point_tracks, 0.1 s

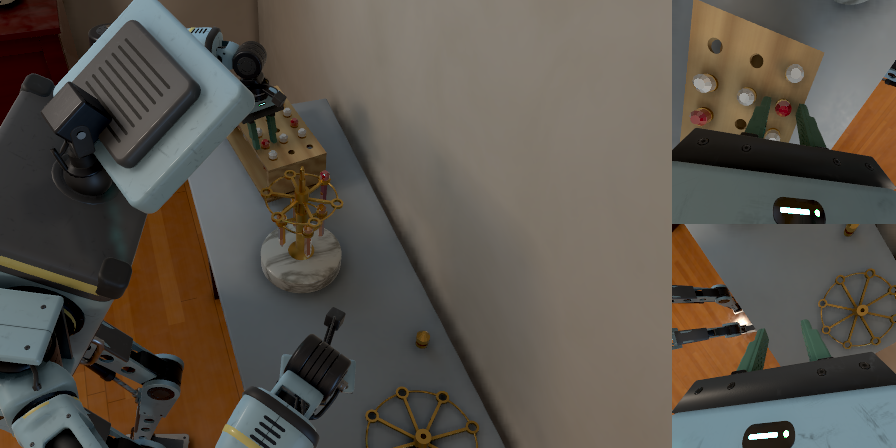R -30 256 1117, -2 29 96, 100 8 0, 46. L -175 -204 1661, 10 81 57, -84 38 -39, 36. Base. Camera 1220, 5 -67 -74
0: (316.6, 372.1, 1.003)
1: (296.9, 376.4, 1.117)
2: (337.0, 379.6, 1.117)
10: (255.4, 94.9, 1.592)
11: (253.5, 143.8, 1.649)
12: (273.6, 136.1, 1.672)
base: (0.000, 0.000, 0.000)

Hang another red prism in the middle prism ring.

10: (255.3, 94.6, 1.591)
11: (260.0, 141.0, 1.656)
12: (267.2, 138.2, 1.664)
